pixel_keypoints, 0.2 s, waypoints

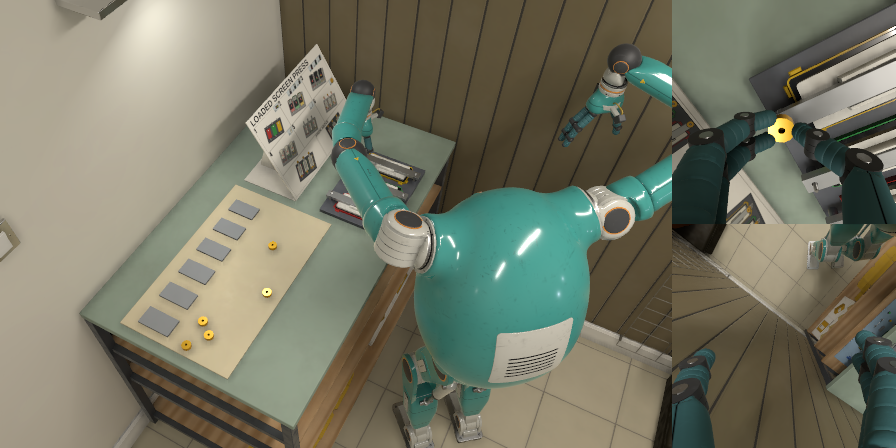R 662 -233 1594, 0 62 79, -97 18 -15, 126, tips 0 -75 146, 12 74 147, -12 74 147. L 78 -238 1968, 0 62 79, 55 66 -51, 14, tips 0 16 144, 12 -15 146, -12 -15 146. Base. Camera 2262, 0 -62 -79

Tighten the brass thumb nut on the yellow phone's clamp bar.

R768312500777358500726372500 L524346500523392501522385498t500480490i500517493m500517493 B500500500
